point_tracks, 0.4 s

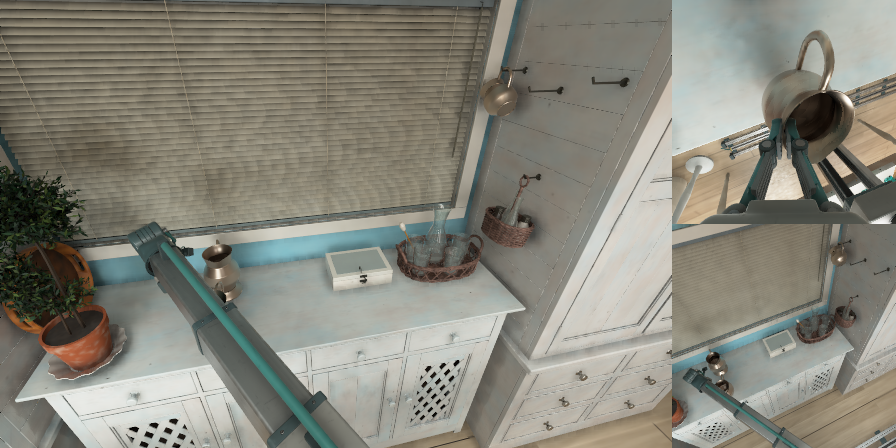R -401 228 878, 26 83 49, 96 -22 -14, 3. Base. Head -3 31. Camera 816, 0 -86 -51
0: (170.8, 271.5, 0.819)
1: (189.3, 304.2, 0.880)
2: (196.7, 302.7, 0.877)
base: (0.000, 0.000, 0.000)
head: (-0.051, 0.538)

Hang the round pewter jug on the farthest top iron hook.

0: (168.9, 266.8, 0.811)
1: (188.5, 300.0, 0.872)
2: (194.9, 298.6, 0.869)
